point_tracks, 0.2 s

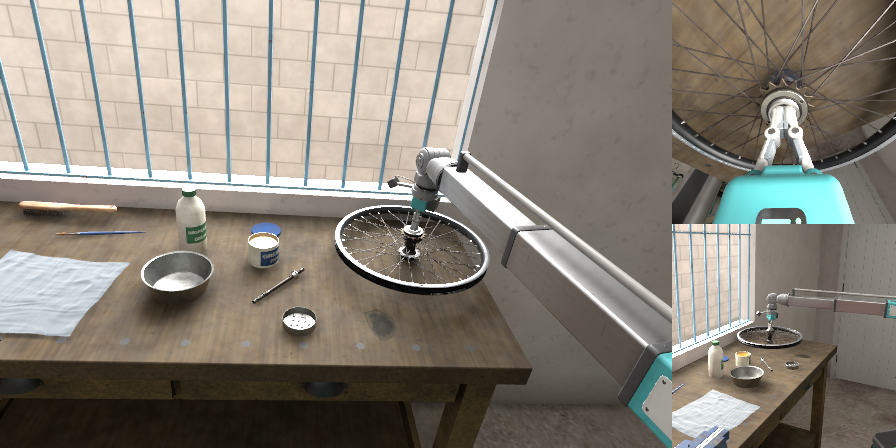R 212 9 1240, -16 84 51, 51 -38 78, 0. Camera 695, 9 -87 -49
0: (424.8, 187.3, 1.178)
1: (411.9, 227.8, 1.232)
2: (414.6, 225.0, 1.248)

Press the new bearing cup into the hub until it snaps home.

0: (424.5, 188.7, 1.173)
1: (412.2, 228.7, 1.231)
2: (415.0, 225.7, 1.246)
